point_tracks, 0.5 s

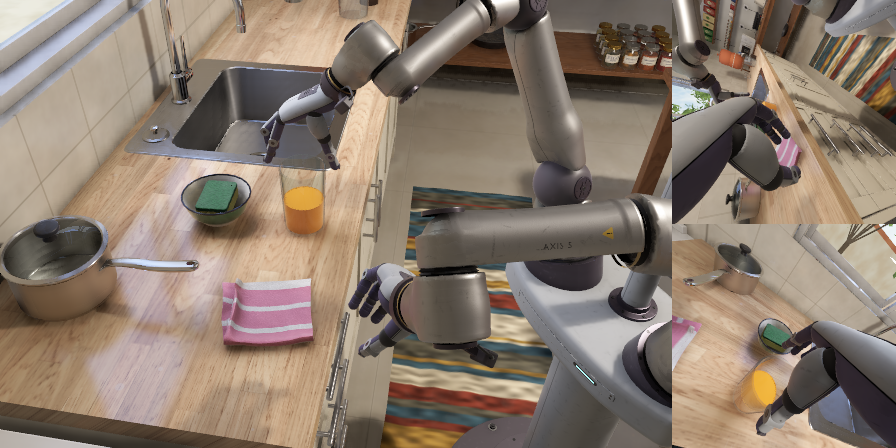R -64 -123 1135, 0 78 63, -96 -17 21, 106, tips 17 -13 136, 28 115 137, 6 115 138, -18 116 134. L 48 147 847, -48 60 64, -18 65 -74, 46, tips 17 -20 137, 25 -82 138, 6 -83 137, -15 -83 134. Camera 781, 0 -78 -63
0: (298.1, 98.9, 1.060)
1: (333.1, 162.1, 1.122)
2: (268.9, 152.2, 1.148)
3: (0.017, -0.013, 0.136)
4: (0.028, 0.115, 0.137)
5: (0.006, 0.115, 0.138)
6: (-0.018, 0.116, 0.134)
10: (418.2, 282.6, 0.770)
11: (366.1, 347.9, 0.822)
12: (372.5, 311.1, 0.871)
13: (0.017, -0.020, 0.137)
14: (0.025, -0.082, 0.138)
15: (0.006, -0.083, 0.137)
16: (-0.015, -0.083, 0.134)

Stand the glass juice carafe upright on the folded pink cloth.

0: (298.9, 120.3, 1.087)
1: (333.0, 180.9, 1.150)
2: (270.3, 170.8, 1.176)
3: (0.017, -0.013, 0.135)
15: (0.005, -0.083, 0.137)
